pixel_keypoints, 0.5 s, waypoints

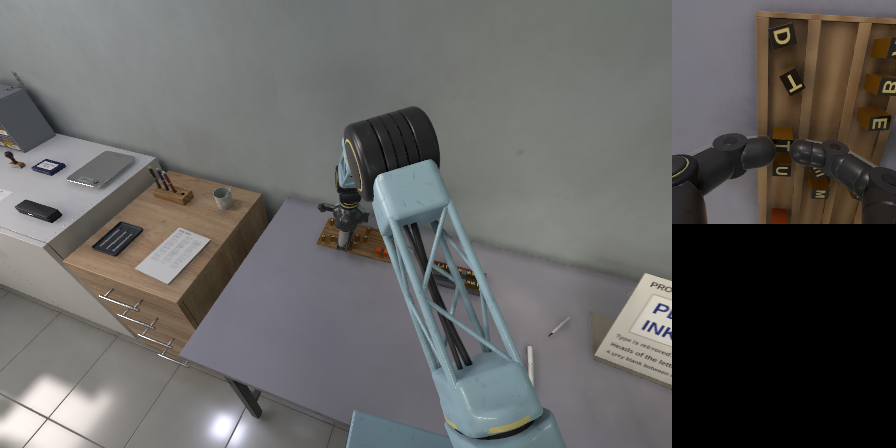R 41 59 1136, 0 68 73, 32 -69 65, 11, tips 0 -19 158, 30 121 160, 0 15 160, -30 122 159. Camera 1644, 0 -69 -72

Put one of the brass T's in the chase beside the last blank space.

R514480477512520482514514476t500505498i500485510m500493497r500489509
